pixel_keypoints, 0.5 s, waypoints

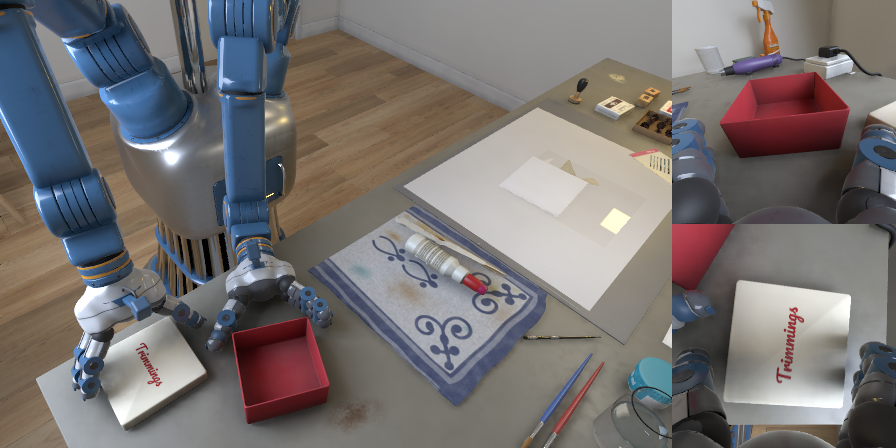R -265 171 609, 21 91 37, -72 39 -57, 115, tips 0 -78 111, 15 77 113, -15 80 112. L -95 153 650, 28 79 -55, -96 19 -21, 115, tips 0 81 110, 15 -79 112, -15 -79 111. Camera 593, 8 -72 -69

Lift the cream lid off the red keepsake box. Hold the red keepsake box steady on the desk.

R260528450t500500500i500500500m500497502 L417518529386629535474599533t500500499i500500500m500500500
